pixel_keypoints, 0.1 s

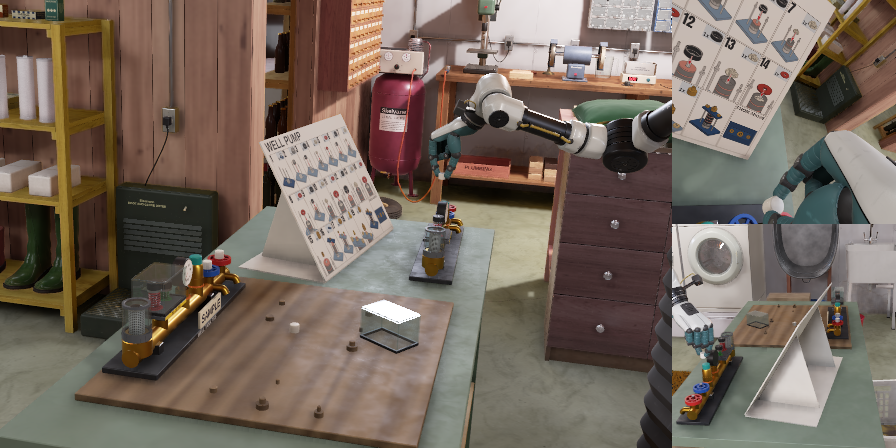R 250 -122 2010, -5 96 28, -75 -22 62, 3, tips 17 34 124, 17 60 125, 6 45 63, -10 43 56, -22 42 51. Base. Camera 1482, 4 -96 -28

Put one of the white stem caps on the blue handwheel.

R614364507611440508606438506t501516495i501485494m500500500r500499500l501500500 B500500500
